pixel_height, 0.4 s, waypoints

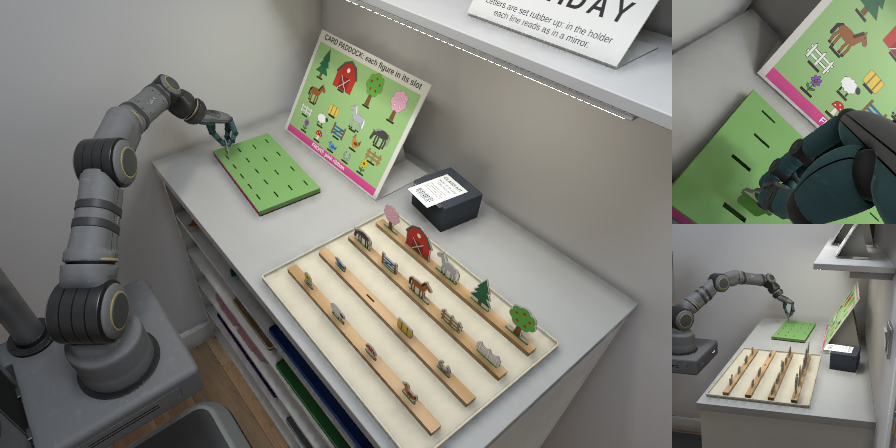R -305 702 1083, 7 100 4, 89 -8 45, 0, tips 13 33 104, 19 43 106, 3 45 105. Base. Camera 769, -1 68 73, 100 1 0

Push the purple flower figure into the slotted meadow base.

R224142062500500500500t502513495i498491496m500496498 B501501500
